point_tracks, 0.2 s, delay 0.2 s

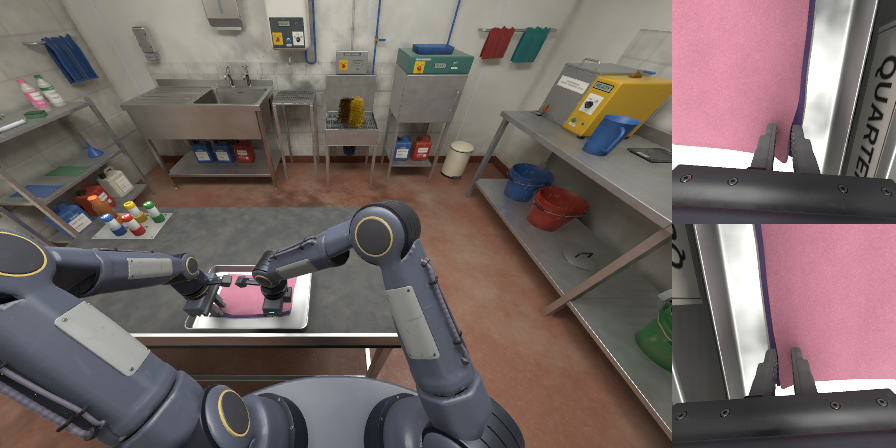R -180 265 697, -10 71 70, -1 -71 71, 16. L -361 264 697, 10 70 71, 1 71 -71, 16. Base. Head 0 45. Camera 710, 0 -71 -70
0: (273.8, 288.9, 0.612)
1: (276.3, 313.8, 0.684)
2: (278.2, 302.7, 0.709)
10: (198.4, 288.8, 0.612)
11: (216.8, 313.7, 0.684)
12: (221.0, 302.3, 0.710)
base: (0.000, 0.000, 0.000)
head: (0.001, 0.780)

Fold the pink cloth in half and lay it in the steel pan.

0: (272.3, 291.2, 0.593)
1: (274.7, 316.7, 0.664)
2: (276.7, 305.1, 0.690)
10: (193.5, 291.9, 0.591)
11: (212.9, 317.6, 0.662)
12: (217.4, 305.7, 0.687)
head: (-0.002, 0.780)
